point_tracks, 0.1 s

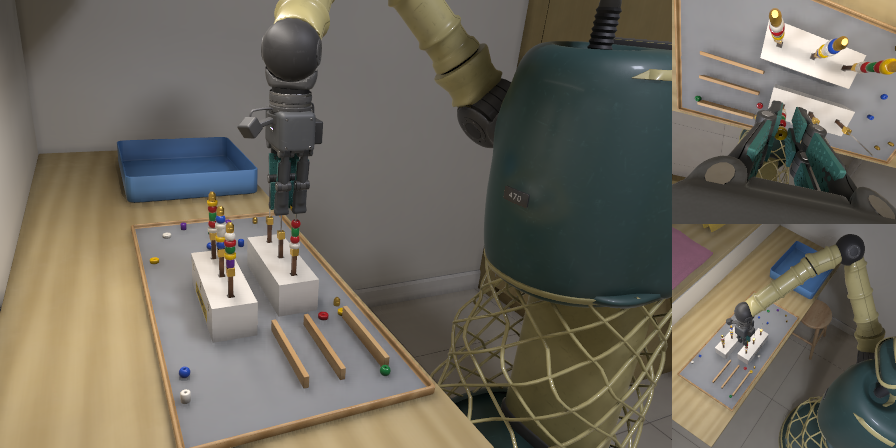R -78 -38 863, -6 92 38, -40 -37 84, 16. Camera 499, 6 -92 -38
0: (288.7, 125.2, 0.817)
1: (290.3, 203.3, 0.848)
2: (283.0, 195.8, 0.878)

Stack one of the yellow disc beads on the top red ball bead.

0: (288.8, 127.2, 0.819)
1: (288.7, 203.4, 0.856)
2: (284.6, 199.1, 0.873)
